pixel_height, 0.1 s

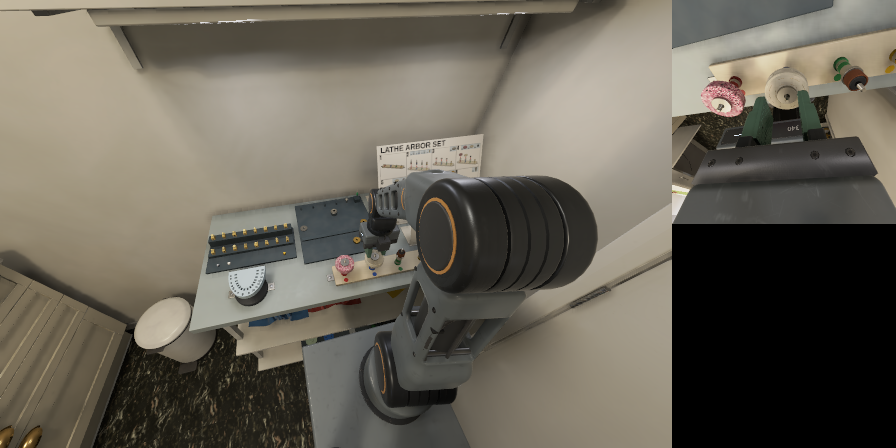R 116 548 390, 0 100 1, 98 0 22, 34. Base. Camera 664, 0 74 67, 100 0 0

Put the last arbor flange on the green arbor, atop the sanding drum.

R363240127500514500500 B500500500
